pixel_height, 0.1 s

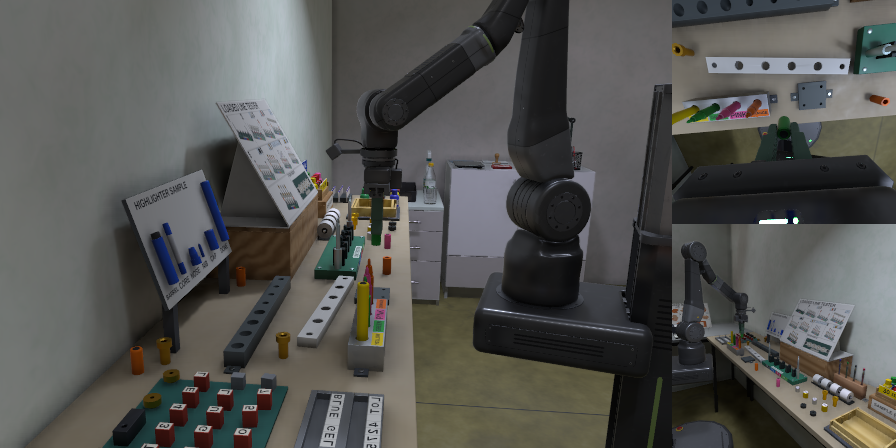R 81 257 1064, 0 100 1, 12 -1 99, 18. Base. Camera 437, 0 23 97, 100 0 0

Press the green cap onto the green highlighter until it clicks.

R373228189499500500482 B500500500
